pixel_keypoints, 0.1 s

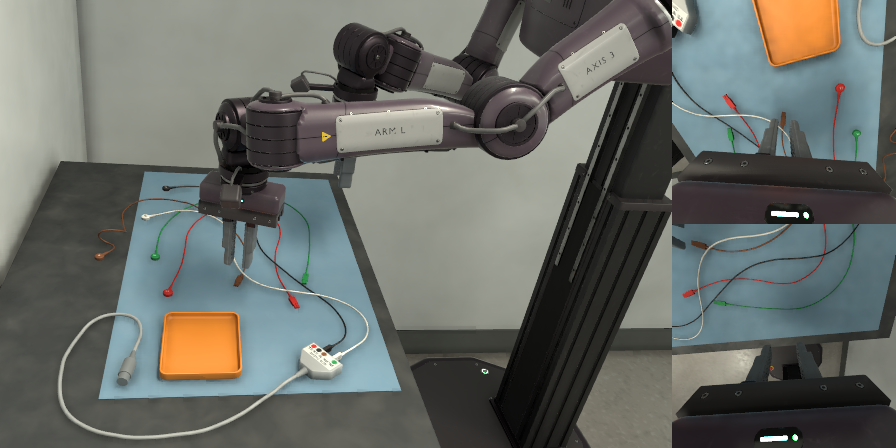R 11 -83 1046, -13 86 50, -17 -51 84, 35. L -143 48 922, -13 86 49, -98 -20 7, 16. Camera 566, 13 -86 -49

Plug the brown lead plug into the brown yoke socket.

R516323500509437501503415501 L407440501390545500414552500
